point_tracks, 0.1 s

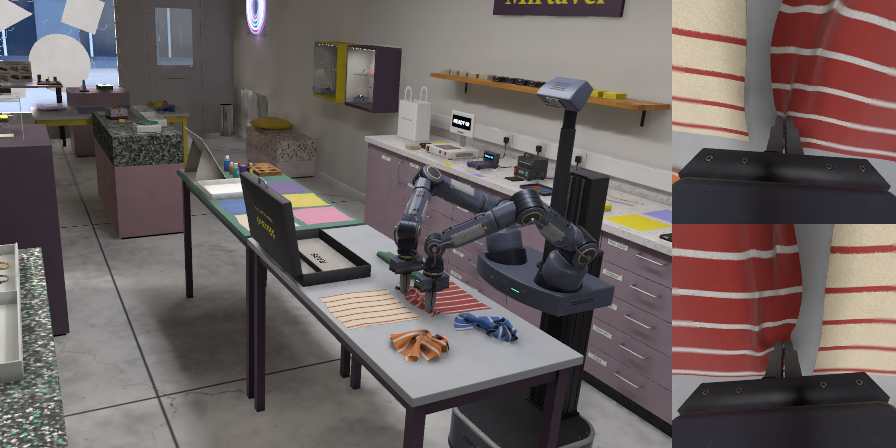R 245 234 2317, -4 95 30, -90 10 -43, 2. L 314 283 2171, -4 95 30, 90 -9 43, 2. Base. Camera 1774, 4 -95 -30
0: (405.7, 256.9, 2.281)
1: (405.9, 287.8, 2.321)
2: (400.6, 288.7, 2.312)
10: (431.5, 273.9, 2.136)
11: (431.1, 306.6, 2.176)
12: (425.5, 307.6, 2.167)
base: (0.000, 0.000, 0.000)

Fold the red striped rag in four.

0: (405.6, 257.6, 2.282)
1: (406.0, 288.4, 2.323)
2: (400.5, 289.4, 2.313)
10: (432.1, 274.6, 2.137)
11: (432.2, 307.2, 2.179)
12: (425.9, 308.3, 2.168)
